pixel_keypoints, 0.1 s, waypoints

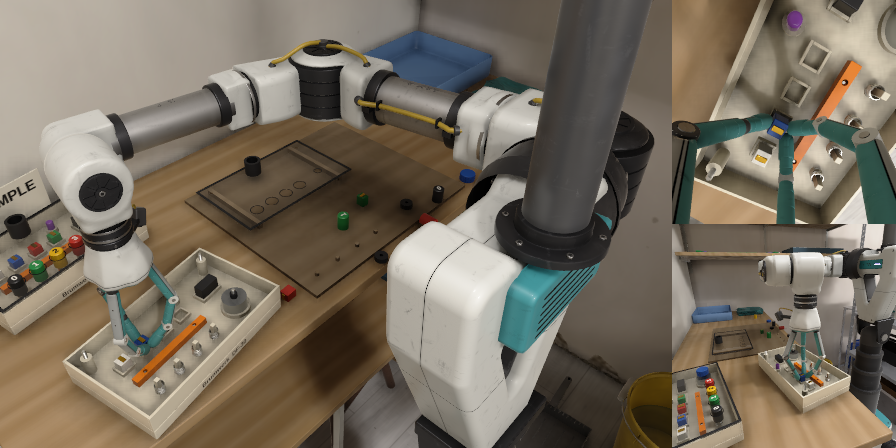R -278 171 831, 0 77 64, 83 36 -43, 12, tips 0 -19 200, 6 6 199, -6 6 199. Base. Camera 711, 0 -77 -64

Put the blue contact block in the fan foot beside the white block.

R290590502305671499315679505t500505499i500497499m501497500 B500500500
